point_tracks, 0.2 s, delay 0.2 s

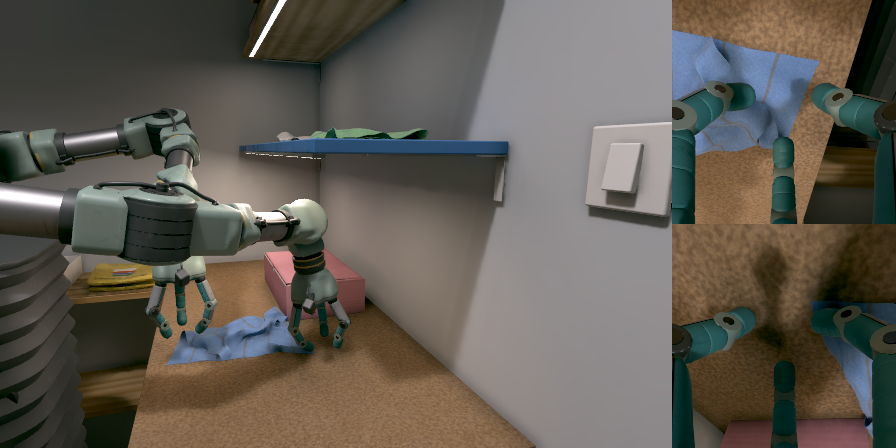R -25 226 829, 15 95 26, -84 -1 54, 46, tips 0 -32 147, 26 16 146, -27 16 147. L -285 187 780, -1 99 17, -60 13 -79, 47, tips 0 31 147, 27 -16 147, -27 -16 147. Base. Camera 385, 1 -99 -17
0: (312.0, 281.8, 0.798)
1: (336.4, 340.1, 0.811)
2: (308.7, 334.7, 0.847)
3: (0.000, -0.032, 0.147)
4: (0.026, 0.016, 0.146)
5: (-0.027, 0.016, 0.147)
10: (178.2, 260.8, 0.760)
11: (165.4, 329.3, 0.754)
12: (197.4, 317.8, 0.806)
13: (0.000, 0.031, 0.147)
14: (0.027, -0.016, 0.147)
15: (-0.027, -0.016, 0.147)
base: (0.000, 0.000, 0.000)

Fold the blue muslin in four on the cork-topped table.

0: (311.6, 279.6, 0.795)
1: (337.8, 338.4, 0.806)
2: (307.2, 332.8, 0.846)
4: (0.038, 0.014, 0.148)
10: (178.7, 263.1, 0.761)
11: (165.8, 331.6, 0.755)
12: (197.7, 319.9, 0.808)
